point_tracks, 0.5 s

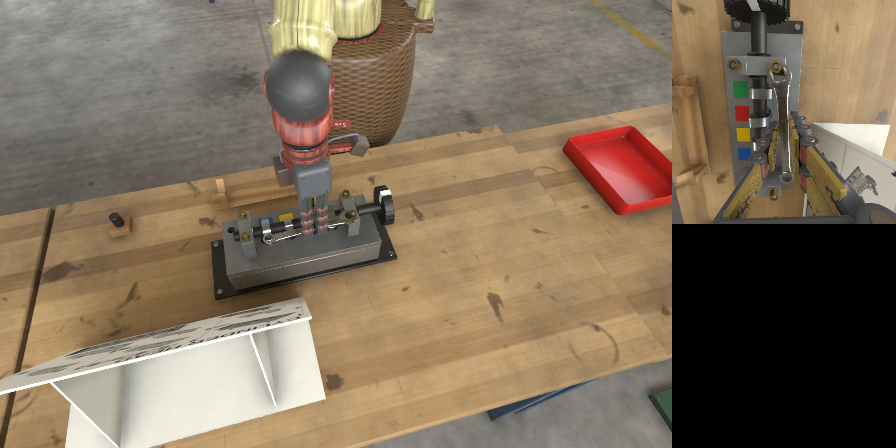R -42 -2 685, 0 58 81, 32 77 -55, 13. Base. Camera 705, -1 -58 -82
0: (307.1, 175.8, 0.588)
1: (308.7, 214.7, 0.695)
2: (313.9, 228.9, 0.676)
base: (0.000, 0.000, 0.000)

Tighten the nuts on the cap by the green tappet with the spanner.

0: (310.6, 173.8, 0.591)
1: (312.7, 215.5, 0.694)
2: (315.9, 224.1, 0.683)
